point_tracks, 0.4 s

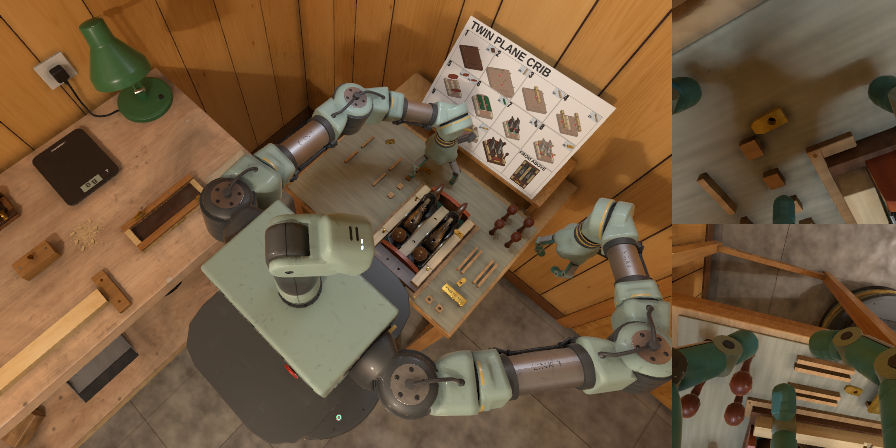R 539 84 1057, -1 39 92, -86 47 -20, 39, tips 0 -28 146, 24 14 147, -24 14 146. L 291 -168 1278, 0 39 92, 76 60 -25, 117, tips 0 67 147, 57 -33 147, -58 -34 147. Base. Camera 1153, 0 -39 -92
0: (578.6, 240.0, 0.946)
1: (561.9, 251.2, 1.063)
2: (543.7, 262.8, 1.051)
3: (0.000, -0.028, 0.146)
4: (0.024, 0.014, 0.147)
5: (-0.024, 0.014, 0.146)
10: (441.7, 144.5, 1.168)
11: (451.5, 180.0, 1.261)
12: (413.9, 154.0, 1.295)
13: (0.000, 0.067, 0.147)
14: (0.057, -0.033, 0.147)
15: (-0.058, -0.034, 0.147)
base: (0.000, 0.000, 0.000)

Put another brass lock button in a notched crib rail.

0: (578.6, 240.0, 0.946)
1: (561.9, 251.2, 1.063)
2: (543.6, 262.8, 1.051)
5: (-0.024, 0.014, 0.147)
10: (441.9, 144.8, 1.171)
11: (447.7, 177.4, 1.268)
12: (418.1, 156.9, 1.296)
13: (0.000, 0.057, 0.147)
14: (0.041, -0.023, 0.147)
15: (-0.042, -0.024, 0.147)
